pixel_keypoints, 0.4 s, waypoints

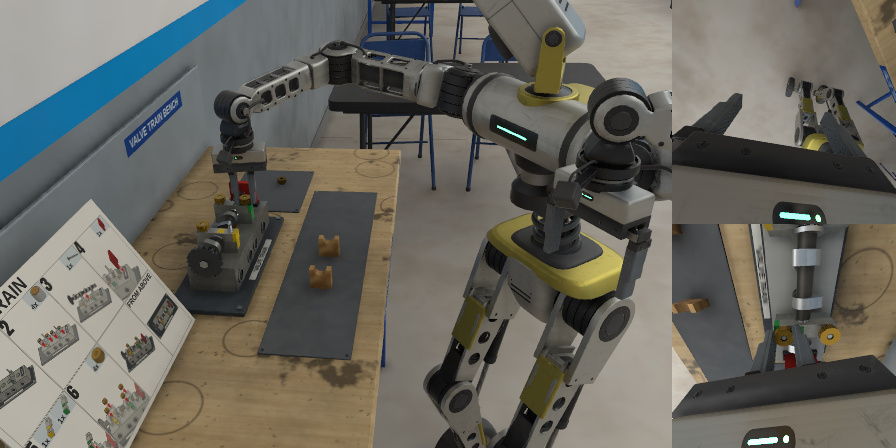R -201 -58 1340, 4 86 51, -100 6 -3, 23. L 325 52 787, 4 86 50, -46 -43 77, 110. Base. Camera 745, -4 -86 -50

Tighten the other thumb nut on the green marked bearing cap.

R402384500416460496402458504 L765435500 B500500500
